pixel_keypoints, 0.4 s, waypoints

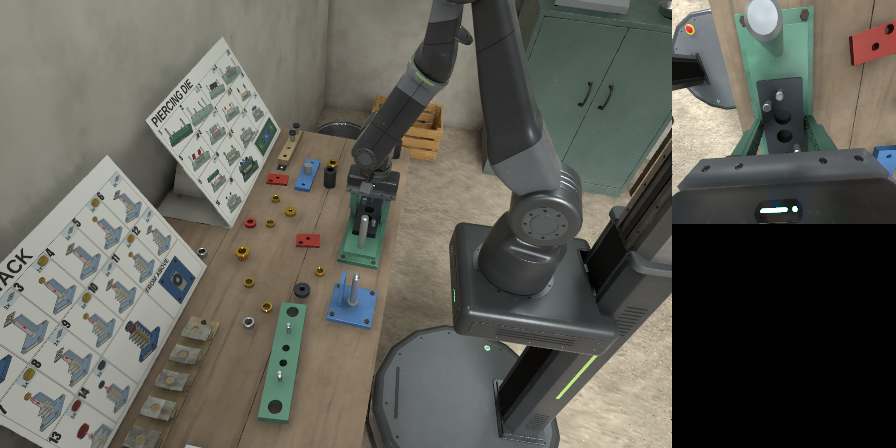R 76 -24 1085, -6 72 70, -98 -19 11, 61. Base. Camera 775, 6 -71 -70

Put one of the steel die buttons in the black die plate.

R530404466536470470513465468 B500500500
